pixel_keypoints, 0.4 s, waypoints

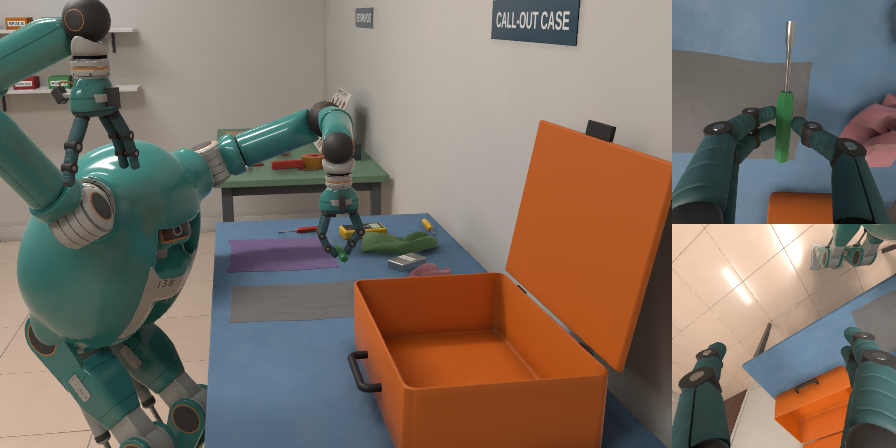R -385 -91 1214, 1 96 27, 38 -25 89, 126, tips 0 -75 146, 12 74 147, -12 74 147. L 10 57 1701, 3 96 27, 99 -7 15, 14, tips 0 16 145, 12 -15 146, -12 -15 146. Base. Camera 1419, -1 -96 -27

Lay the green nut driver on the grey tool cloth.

R258305500 L446489463452566463443567464t500488495i500509497m500509497 B500500500
